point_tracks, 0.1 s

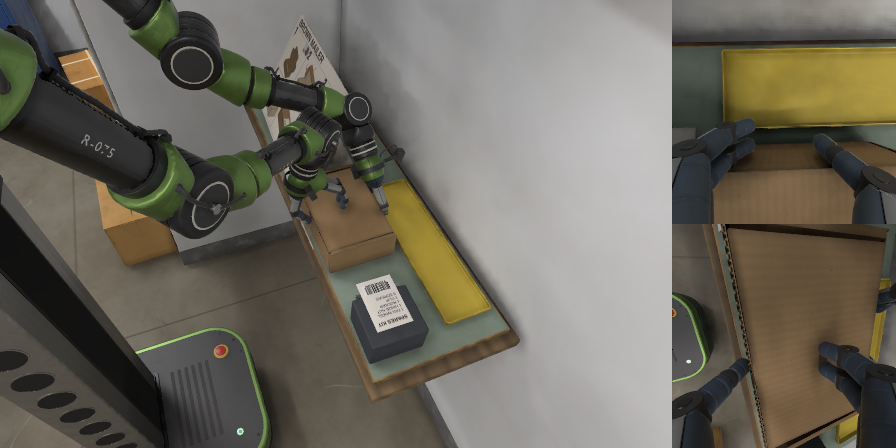R -29 -34 1048, 31 49 81, 88 -48 -5, 71, tips 0 -44 146, 12 44 147, -12 44 147. L 106 -64 1098, 26 55 79, 25 75 -61, 60, tips 0 39 145, 12 -38 147, -12 -38 146. Base. Camera 885, 2 -63 -77
0: (303.7, 179.2, 0.950)
1: (305.7, 217.9, 1.050)
2: (339.6, 199.3, 1.045)
3: (0.000, -0.044, 0.146)
4: (0.012, 0.044, 0.147)
5: (-0.012, 0.044, 0.147)
10: (368.5, 164.9, 1.003)
11: (383.5, 208.9, 1.074)
12: (373.4, 185.5, 1.123)
13: (0.000, 0.039, 0.145)
14: (0.012, -0.038, 0.147)
15: (-0.012, -0.038, 0.146)
base: (0.000, 0.000, 0.000)

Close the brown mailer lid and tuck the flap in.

0: (299.2, 180.1, 0.943)
1: (304.1, 217.7, 1.043)
2: (334.1, 201.0, 1.039)
3: (0.000, -0.046, 0.146)
4: (0.012, 0.031, 0.147)
5: (-0.012, 0.031, 0.147)
10: (372.1, 157.5, 0.992)
11: (386.7, 202.1, 1.064)
12: (376.7, 179.6, 1.111)
13: (0.000, 0.036, 0.145)
14: (0.012, -0.034, 0.147)
15: (-0.012, -0.034, 0.146)
